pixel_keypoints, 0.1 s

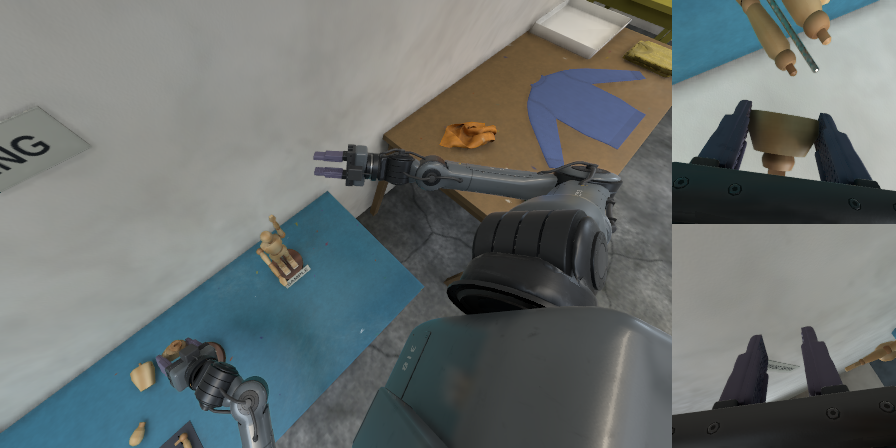R -45 -158 606, -100 -8 5, -2 73 68, 34. L -431 346 622, -83 -2 56, -55 25 -80, 60. Base. Camera 912, 0 -41 -91

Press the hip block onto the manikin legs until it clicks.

R528413500 L359717484321716488348681473 B500500500
